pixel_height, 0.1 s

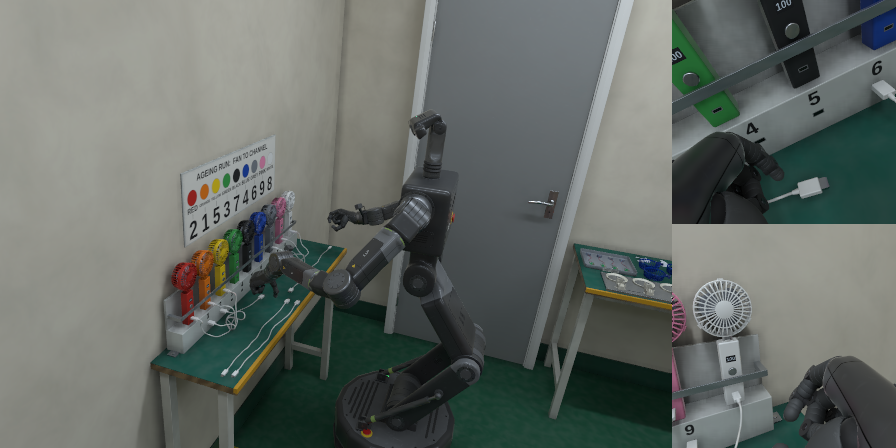R 31 863 2067, -74 67 -10, -42 -34 84, 9, tips 17 29 106, 18 65 108, 6 43 74, -10 40 66, -21 39 59. L -205 979 1641, 13 96 24, 95 -5 -32, 48, tips 15 -4 123, 15 -90 126, 7 -44 74, -10 -40 66, -21 -39 59. Base. Camera 1023, 3 38 92, 100 -7 0

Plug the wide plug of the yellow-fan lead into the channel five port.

R329225160500500500501t500500500i500500500m500500500r500500500l500500500 L259293038501500504487t500490485i500509486m500500500r501500500l500500500 B500500500
